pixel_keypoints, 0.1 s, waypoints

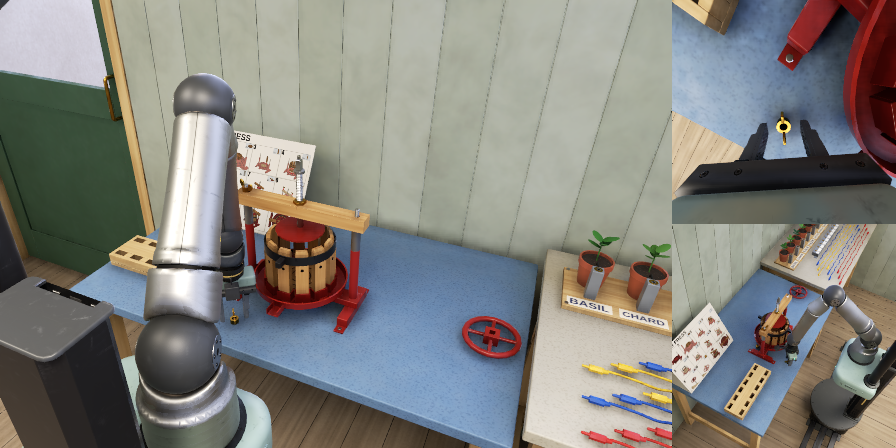R -246 218 1205, -2 86 51, 96 -12 25, 46. Base. Camera 832, 2 -86 -51

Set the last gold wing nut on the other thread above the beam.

R394579505393639509404636500 B500500500
